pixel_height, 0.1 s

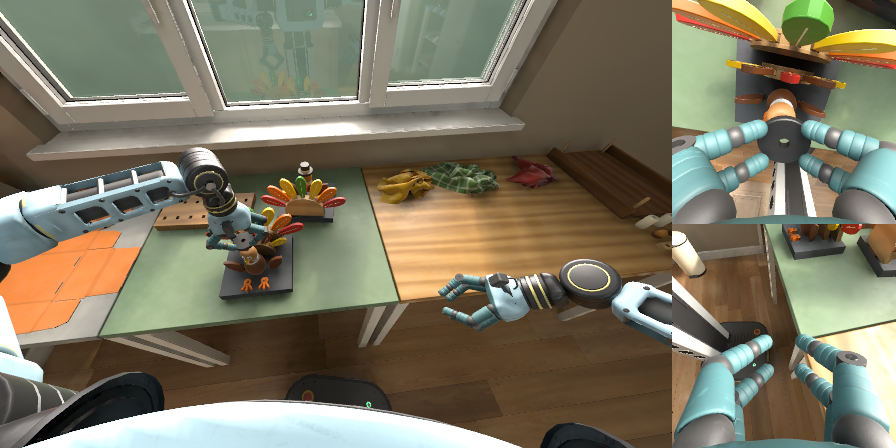R 255 498 173, -72 69 9, 11 -2 99, 23, tips 19 -20 131, 19 20 131, -19 20 131, -19 -20 131. L -230 470 316, 1 100 0, 96 -1 29, 28, tips 19 22 109, 19 -22 109, -19 -22 109, -19 23 109. Base. Camera 633, 0 78 63, 100 0 0

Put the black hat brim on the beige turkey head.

R450303134500500500499t500500500i500501499m500500500r500500500 L242243158499500501486t500495497i500506497m500507496r500495497 B500500500
